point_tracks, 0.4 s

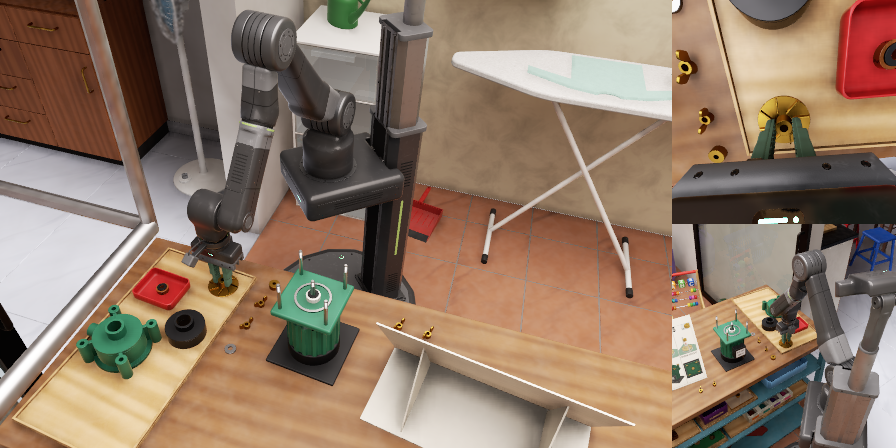R -275 133 1338, -1 74 67, -92 -27 28, 21. Base. Camera 1037, 2 -74 -67
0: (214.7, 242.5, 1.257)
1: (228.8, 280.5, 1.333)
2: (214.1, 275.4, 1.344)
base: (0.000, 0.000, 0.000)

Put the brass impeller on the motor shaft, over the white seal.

0: (210.8, 222.8, 1.216)
1: (221.7, 261.9, 1.294)
2: (214.3, 259.4, 1.300)
